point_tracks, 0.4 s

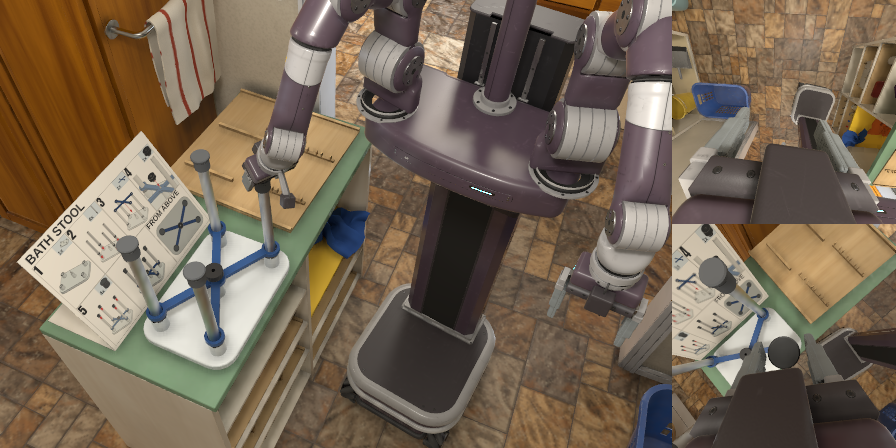R -156 -98 1265, -30 21 93, 83 -42 36, 56. L 395 153 948, 1 68 74, -86 -37 36, 94. Base. Camera 2051, 1 -63 -78
0: (271.9, 158.9, 1.153)
1: (244.5, 183.8, 1.251)
2: (276.4, 169.5, 1.278)
10: (610.6, 273.1, 0.859)
11: (550.3, 304.7, 0.968)
12: (623.1, 335.9, 0.927)
base: (0.000, 0.000, 0.000)

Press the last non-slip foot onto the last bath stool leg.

0: (277.9, 132.4, 1.132)
1: (241.3, 163.7, 1.223)
2: (289.3, 142.4, 1.265)
10: (610.5, 273.1, 0.859)
11: (550.3, 304.7, 0.968)
12: (623.1, 336.0, 0.927)
